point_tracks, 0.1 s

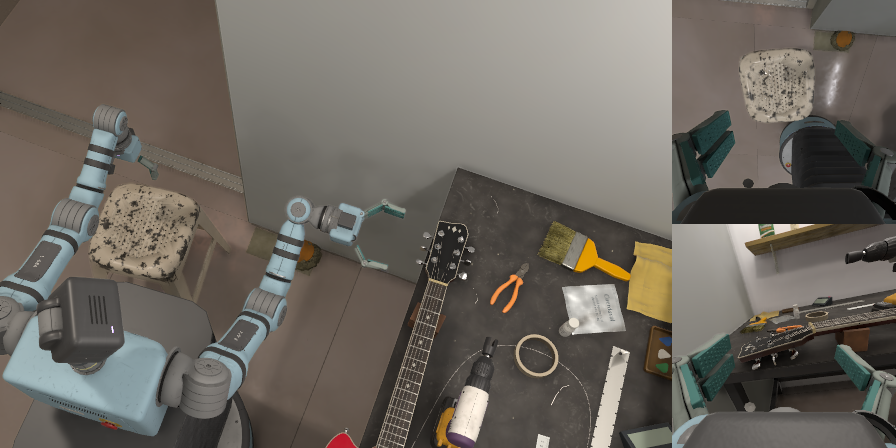R 137 38 1648, 95 30 -10, -32 92 -24, 120. L -525 -138 1866, -4 43 90, 96 27 -8, 120. Camera 2397, 4 -43 -90
0: (345.0, 223.8, 1.660)
1: (404.4, 211.7, 1.665)
2: (385.9, 268.7, 1.631)
10: (119.9, 144.6, 1.758)
11: (155.9, 176.6, 1.860)
12: (104.9, 162.1, 1.872)

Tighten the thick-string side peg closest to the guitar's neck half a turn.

0: (344.6, 227.5, 1.678)
1: (403.3, 215.5, 1.683)
2: (385.0, 272.0, 1.649)
10: (121.8, 149.0, 1.776)
11: (157.4, 180.4, 1.878)
12: (106.8, 166.0, 1.890)
